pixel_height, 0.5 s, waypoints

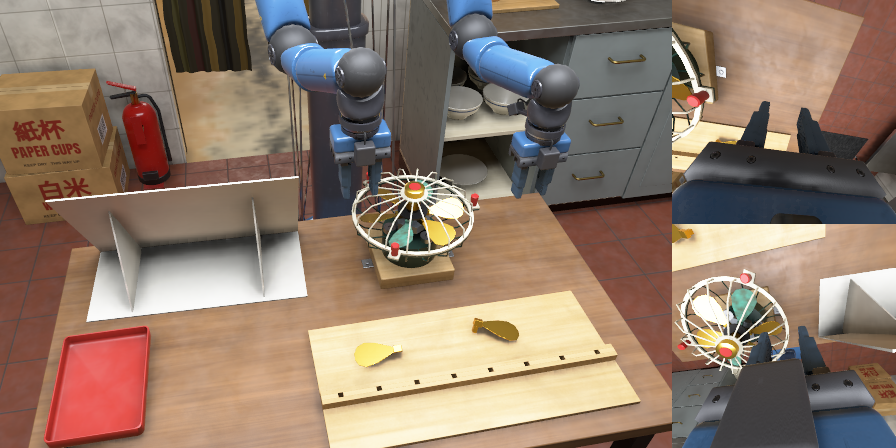R 35 673 850, 1 100 -1, -98 0 -19, 40. L 372 748 938, 0 100 0, 98 0 19, 40. Base. Camera 901, -1 67 75, 100 1 0

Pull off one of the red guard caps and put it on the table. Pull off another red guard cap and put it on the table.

R359187228500500500500 L528188153 B540362636
